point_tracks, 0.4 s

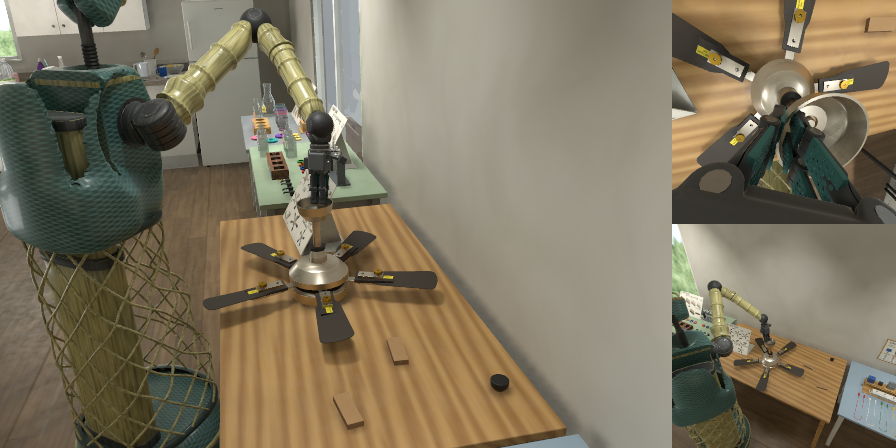R -53 -82 1837, -1 98 19, -26 18 -95, 9. Base. Camera 1708, -4 -92 -39
0: (318.7, 159.7, 1.814)
1: (319.7, 196.6, 1.851)
2: (317.0, 197.9, 1.824)
base: (0.000, 0.000, 0.000)

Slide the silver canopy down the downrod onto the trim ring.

0: (318.7, 162.0, 1.818)
1: (319.3, 199.0, 1.850)
2: (317.5, 199.9, 1.832)
